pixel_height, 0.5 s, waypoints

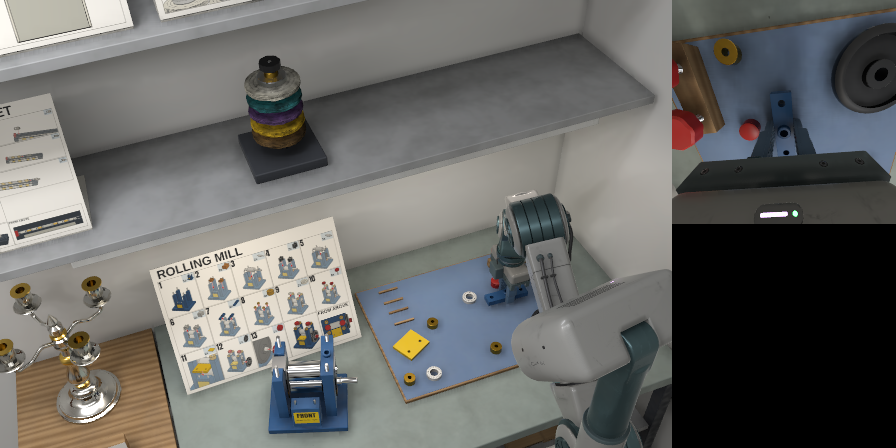R 322 1386 1219, 1 100 0, 28 0 -96, 26. Base. Camera 1417, -4 68 73, 100 6 0

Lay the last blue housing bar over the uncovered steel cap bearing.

R482281113501481500474 B500500500
